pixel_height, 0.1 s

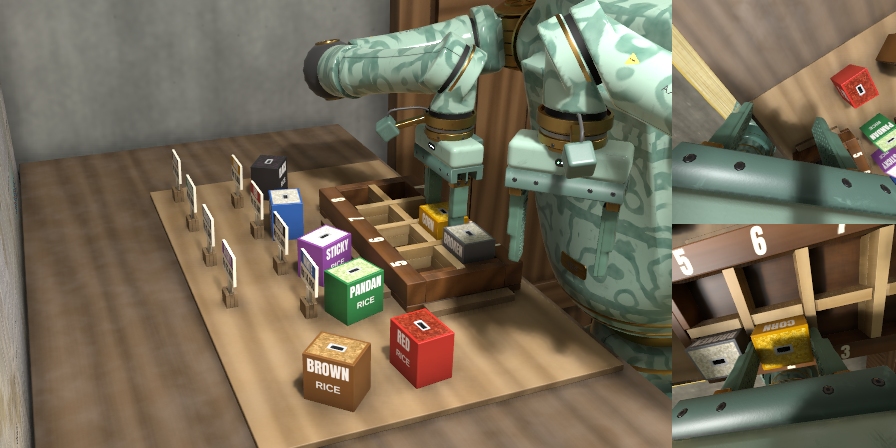R 145 472 1034, -1 100 0, -35 0 94, 58. L 221 381 739, -1 100 -1, -91 0 41, 74. Base. Camera 541, 0 42 91, 100 1 0

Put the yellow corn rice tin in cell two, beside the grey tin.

R443216069499501501515 L557254160500500500500 B500500500
